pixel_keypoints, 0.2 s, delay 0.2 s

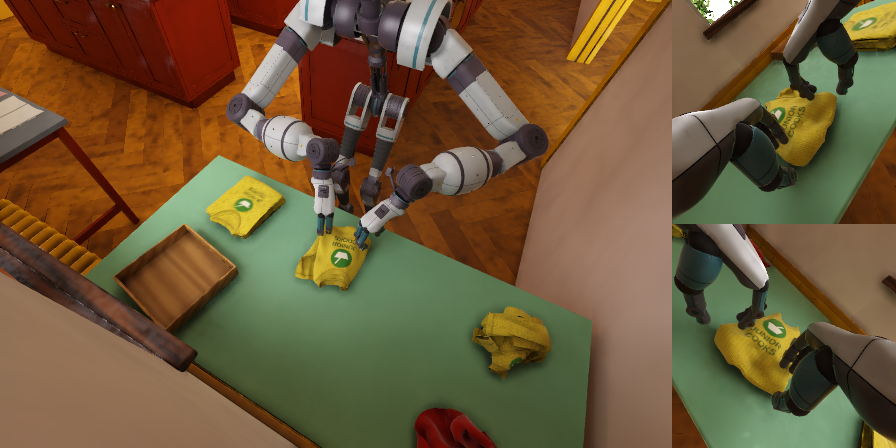R -33 -5 1120, -3 60 80, -6 80 -60, 45, tips 21 25 153, 30 90 155, 6 91 155. L 117 45 1090, -4 59 81, 80 -46 38, 46, tips 22 -25 153, 30 -91 155, 6 -91 154. Base. Camera 974, 2 -58 -82

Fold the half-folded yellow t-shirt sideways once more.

R491467522492494514490510518t500500500i500500500m500500500 L536489523537515520523528518t500500500i500500500m500500500 B500500500
